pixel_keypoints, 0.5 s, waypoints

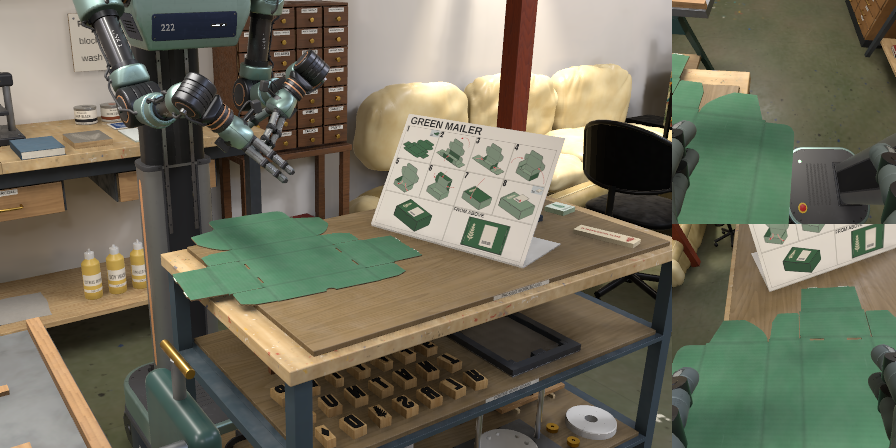R -144 -132 1606, 60 54 60, 50 33 -80, 126, tips 0 -75 146, 12 74 147, -12 74 147. L -209 -212 1830, -63 77 -7, -50 -33 80, 126, tips 0 75 145, 12 -74 147, -12 -74 147. Base. Camera 636, 0 -94 -33

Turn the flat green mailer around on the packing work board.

R397357503420394502448421502 L446317502405361502428382502 B521480524
